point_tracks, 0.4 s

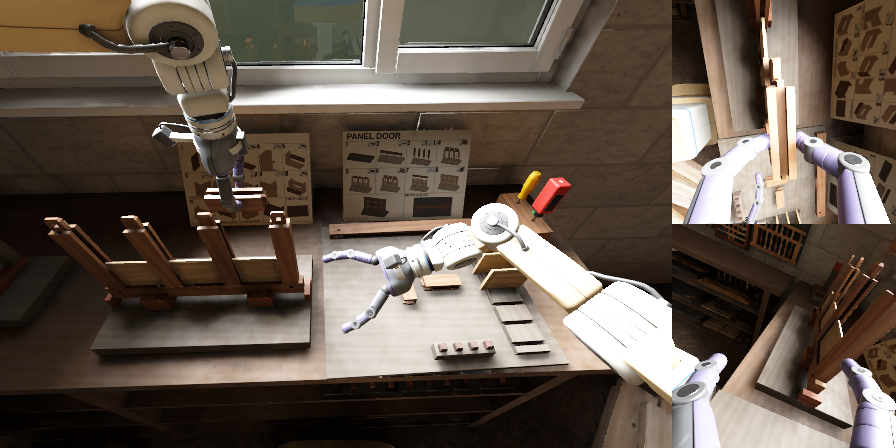R 5 131 556, -90 38 19, -27 -86 43, 124, tips 0 -70 146, 0 70 147. L -174 -53 507, -7 54 84, -3 -84 54, 19, tips 0 16 145, 0 -19 146. Base. Head 0 46. Camera 715, 0 -69 -72
0: (395.4, 268.2, 0.533)
1: (348.4, 327.1, 0.526)
2: (327.9, 256.3, 0.587)
3: (0.000, -0.070, 0.146)
4: (0.000, 0.070, 0.147)
10: (218.7, 140.6, 0.406)
11: (239.1, 184.7, 0.518)
12: (235.7, 201.9, 0.497)
13: (0.000, 0.016, 0.145)
14: (0.000, -0.019, 0.146)
base: (0.000, 0.000, 0.000)
head: (-0.002, 0.800)

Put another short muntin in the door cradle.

0: (396.3, 268.4, 0.534)
1: (348.9, 326.5, 0.527)
2: (329.3, 256.3, 0.589)
3: (0.000, -0.069, 0.146)
4: (0.000, 0.069, 0.147)
10: (220.2, 141.7, 0.411)
11: (239.3, 189.3, 0.517)
12: (237.2, 199.7, 0.504)
13: (0.000, -0.014, 0.129)
14: (0.000, 0.026, 0.116)
